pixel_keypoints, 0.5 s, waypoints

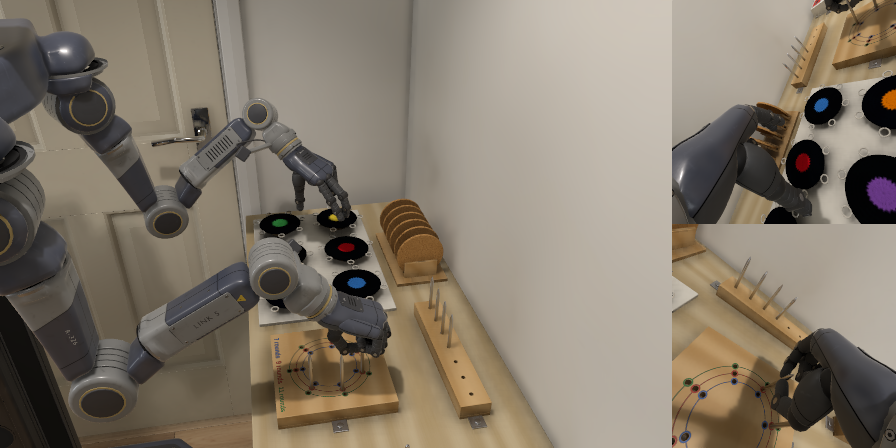R 47 209 896, 13 85 51, 98 -18 7, 0, tips 19 35 106, 19 52 108, 7 44 68, -10 41 60, -21 40 54. L -33 -30 1191, 21 84 51, -79 -16 59, 96, tips 15 12 123, 23 -106 124, 6 -106 125, -10 -40 66, -21 -39 60. Base. Camera 704, -3 -86 -50

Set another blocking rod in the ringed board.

R520598495519687495537683496t500493500i499511500m500500503r500500502l500500502 L471403501t500500500i500500500r500500500l500500500 B500500500
